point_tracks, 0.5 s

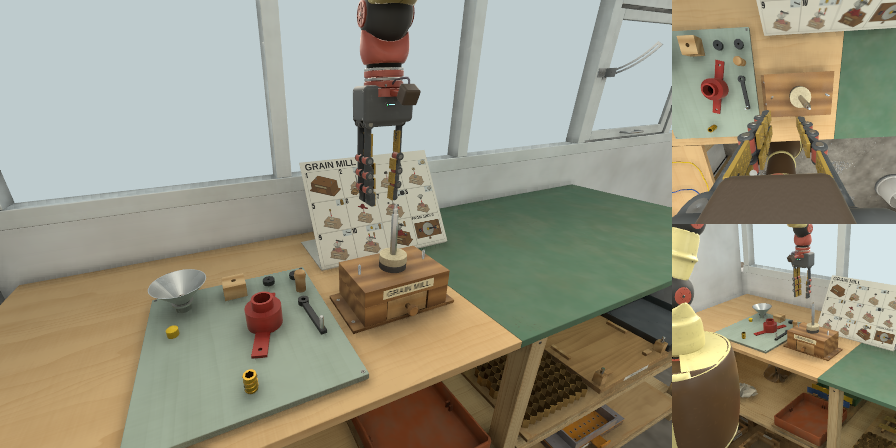R 82 -62 585, 2 92 38, 93 -17 34, 40. Base. Camera 428, -2 -92 -38
0: (381.2, 122.0, 0.538)
1: (364.6, 191.6, 0.574)
2: (393.2, 187.4, 0.595)
base: (0.000, 0.000, 0.000)

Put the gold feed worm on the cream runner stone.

0: (320.1, 154.2, 0.467)
1: (305.2, 231.1, 0.504)
2: (340.8, 225.8, 0.520)
